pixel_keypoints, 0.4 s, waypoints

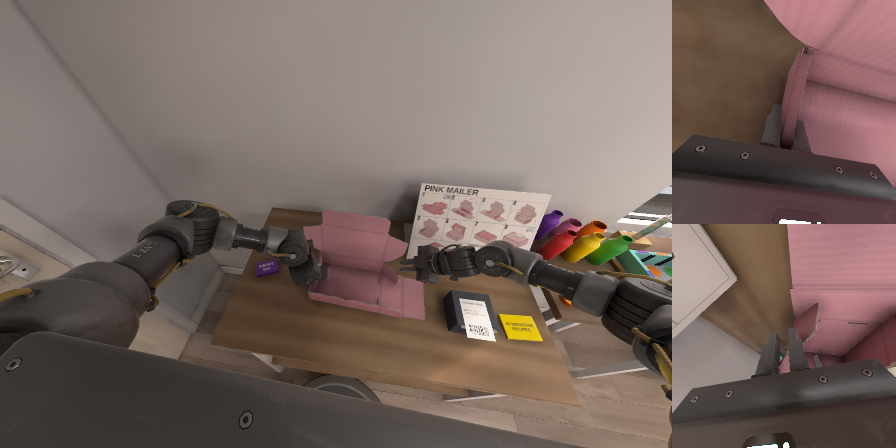R 236 146 777, -52 22 82, -18 92 -35, 12. L -68 179 823, 9 25 96, 98 14 -13, 9. Base. Camera 769, 0 -65 -76

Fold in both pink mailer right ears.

R581589482555572491553587499 L474569502482572503478571501 B500500500
